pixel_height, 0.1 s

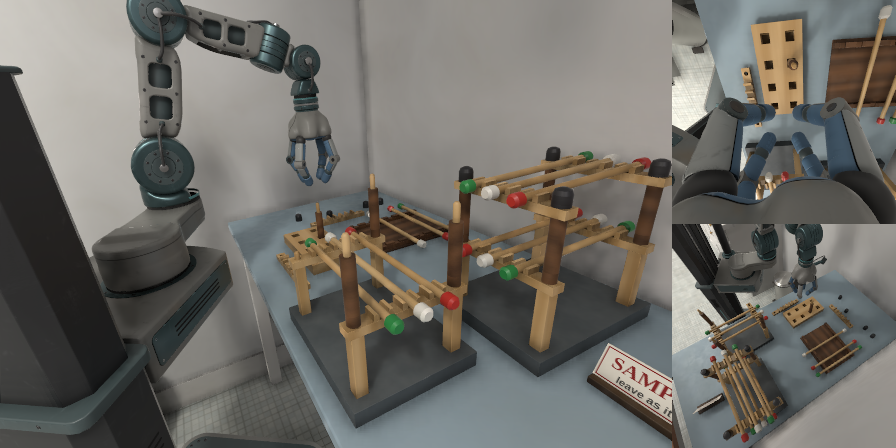R -74 201 846, 0 100 -1, 91 0 -41, 39, tips 0 -29 158, 29 0 157, 0 29 158, -29 0 158. Base. Camera 431, -4 37 93, 100 10 0

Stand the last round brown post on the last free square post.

R314181203501500500499t500500500i500500500m500500500r500500500 B500500500
